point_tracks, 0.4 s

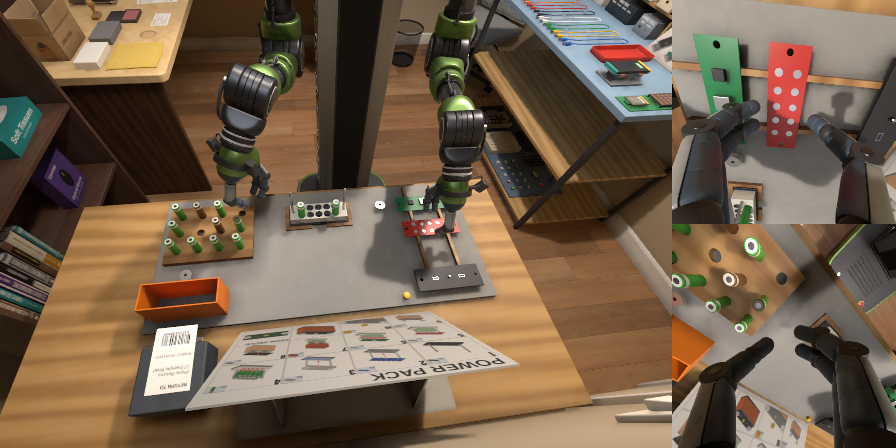R -192 -60 680, -3 54 84, 56 -69 46, 22, tips 0 -20 146, 12 19 147, -12 19 147. L 250 -14 766, -4 53 85, 12 85 -52, 52, tips 0 35 146, 12 -34 147, -12 -34 147. Base. Camera 688, 3 -55 -84
0: (236.2, 158.0, 0.579)
1: (243.0, 202.6, 0.671)
2: (255.9, 190.4, 0.690)
3: (0.000, -0.020, 0.146)
4: (0.012, 0.019, 0.147)
5: (-0.012, 0.019, 0.147)
10: (451.7, 187.7, 0.664)
11: (438.3, 229.8, 0.747)
12: (430.1, 205.8, 0.785)
13: (0.000, 0.035, 0.146)
14: (0.012, -0.034, 0.147)
15: (-0.012, -0.034, 0.147)
base: (0.000, 0.000, 0.000)

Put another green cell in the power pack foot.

0: (216.3, 174.2, 0.603)
1: (224.9, 215.6, 0.694)
2: (237.4, 203.3, 0.714)
5: (-0.012, 0.020, 0.147)
10: (451.7, 187.7, 0.665)
11: (438.3, 229.7, 0.748)
12: (430.1, 205.9, 0.785)
13: (0.000, 0.036, 0.146)
14: (0.012, -0.035, 0.147)
15: (-0.012, -0.035, 0.147)
